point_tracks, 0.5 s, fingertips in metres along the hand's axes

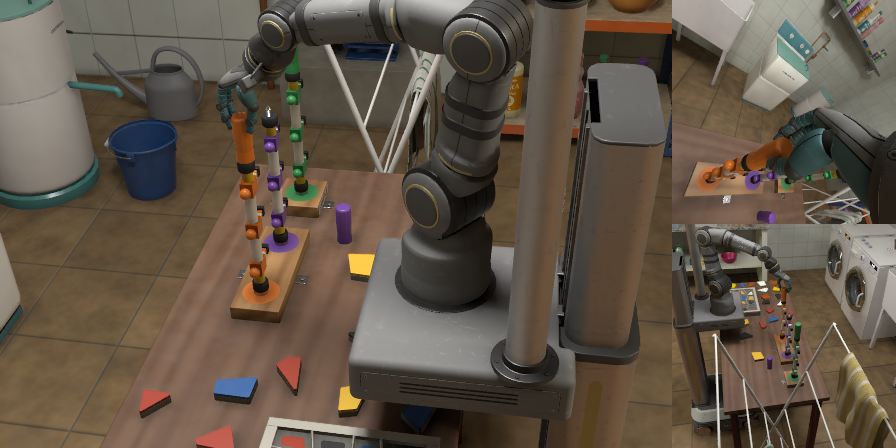R -146 -156 1438, 5 81 58, -75 -36 56, 21, tips 13 23 104, 21 56 105, 4 56 105. Base. Camera 1069, -4 -81 -58
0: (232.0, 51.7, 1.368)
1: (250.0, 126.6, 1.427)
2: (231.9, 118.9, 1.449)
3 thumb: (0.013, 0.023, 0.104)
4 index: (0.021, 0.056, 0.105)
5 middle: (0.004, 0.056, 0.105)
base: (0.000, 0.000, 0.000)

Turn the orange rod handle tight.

0: (231.8, 52.3, 1.370)
1: (237.6, 127.5, 1.429)
2: (243.0, 119.4, 1.449)
3 thumb: (0.014, 0.051, 0.092)
4 index: (0.018, 0.041, 0.100)
5 middle: (0.005, 0.041, 0.098)
